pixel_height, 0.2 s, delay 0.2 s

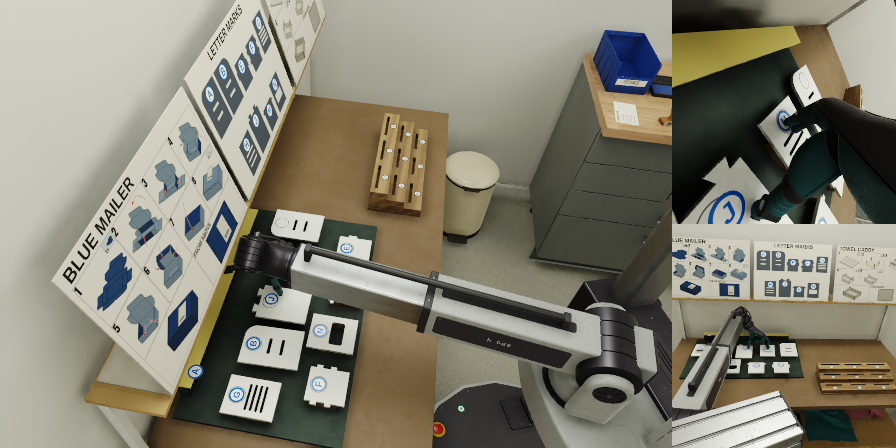R -113 1089 799, 30 95 -6, 2 6 100, 93, tips 15 -10 122, 23 104 119, 5 106 123, -8 32 78, -18 32 70. Base. Camera 1139, 2 75 67, 100 -3 0

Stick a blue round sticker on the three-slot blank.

R282271053493500526500t501500500i501499500m501499500r499500499l500500500 B500500500
